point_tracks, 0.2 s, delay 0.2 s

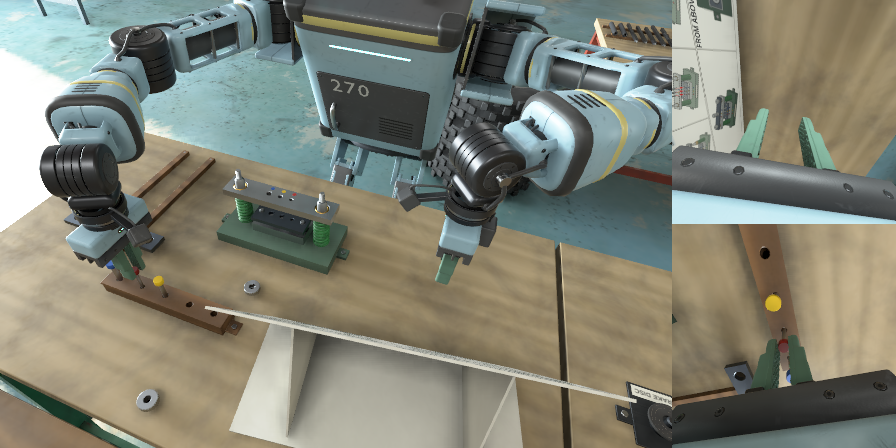R -349 75 663, -4 71 71, -35 65 -67, 13. L 178 67 626, -4 71 71, 35 -65 67, 38. Base. Camera 617, 4 -70 -71
0: (105.4, 216.5, 0.579)
1: (138.5, 260.0, 0.674)
2: (125.1, 273.8, 0.652)
10: (465.2, 210.5, 0.541)
11: (447.8, 251.9, 0.645)
12: (442.0, 277.9, 0.607)
base: (0.000, 0.000, 0.000)

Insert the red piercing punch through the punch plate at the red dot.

0: (99.9, 177.7, 0.537)
1: (134.7, 231.1, 0.631)
2: (122.8, 242.4, 0.613)
10: (465.3, 210.4, 0.541)
11: (447.8, 251.8, 0.645)
12: (442.1, 277.7, 0.607)
